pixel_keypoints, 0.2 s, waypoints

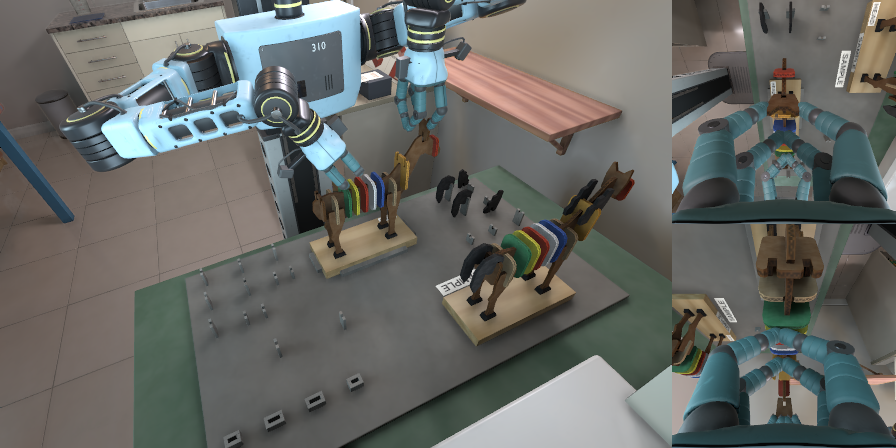R 29 -93 678, 54 45 71, -40 -60 69, 0, tips 18 -8 125, 19 1 123, -19 3 125, -19 -6 125. L 154 -196 660, 6 72 69, 37 63 -68, 25, tips 19 20 130, 19 -21 130, -19 -4 131, -19 5 131. Base. Camera 1419, -7 -73 -68

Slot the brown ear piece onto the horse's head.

R478372503516432503511424503t500521488i500473478m500469474r500531473 L585254509583356516574346500t499472487i501546465m500542461r500458461 B500500500
